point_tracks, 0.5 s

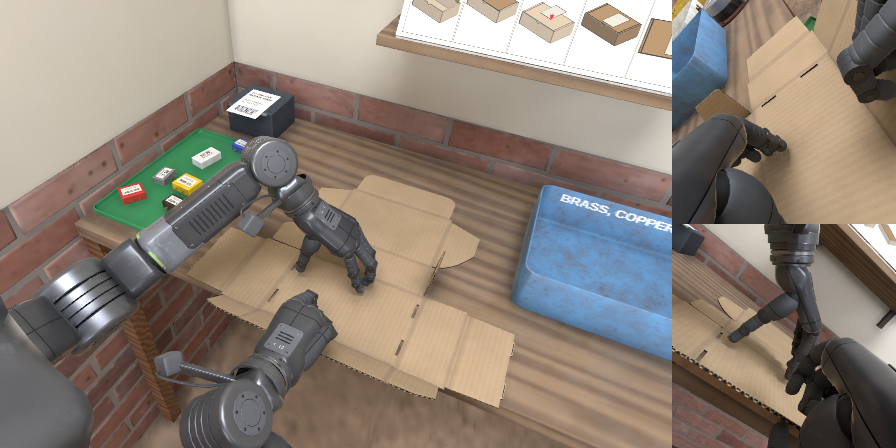R -46 159 682, 19 31 93, 39 -90 21, 15, tips 17 26 107, 17 69 107, 6 43 74, -10 40 67, -21 39 59. L -7 84 778, -2 70 71, -94 -25 22, 93, tips 15 8 124, 21 -97 127, 4 -102 125, -13 -102 122, -27 -100 105. Base. Camera 614, 4 -74 -68
0: (278.2, 324.3, 0.570)
1: (298.4, 344.7, 0.678)
2: (308.3, 321.5, 0.685)
3: (0.017, 0.026, 0.107)
4: (0.017, 0.069, 0.107)
5: (0.006, 0.043, 0.074)
6: (-0.010, 0.040, 0.067)
7: (-0.021, 0.039, 0.059)
10: (332.2, 222.7, 0.693)
11: (299.3, 264.6, 0.791)
12: (363.6, 283.6, 0.766)
13: (0.015, 0.008, 0.124)
14: (0.021, -0.097, 0.127)
15: (0.004, -0.102, 0.125)
16: (-0.013, -0.102, 0.122)
17: (-0.027, -0.100, 0.105)
base: (0.000, 0.000, 0.000)

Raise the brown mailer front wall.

0: (278.2, 324.4, 0.570)
1: (299.6, 341.9, 0.679)
2: (307.0, 324.3, 0.685)
3: (0.018, 0.031, 0.107)
4: (0.018, 0.061, 0.108)
5: (0.005, 0.044, 0.074)
6: (-0.010, 0.041, 0.066)
7: (-0.021, 0.039, 0.060)
10: (332.3, 222.9, 0.693)
11: (299.3, 264.6, 0.791)
12: (363.5, 283.6, 0.766)
14: (0.021, -0.102, 0.125)
16: (-0.012, -0.101, 0.122)
17: (-0.028, -0.101, 0.104)
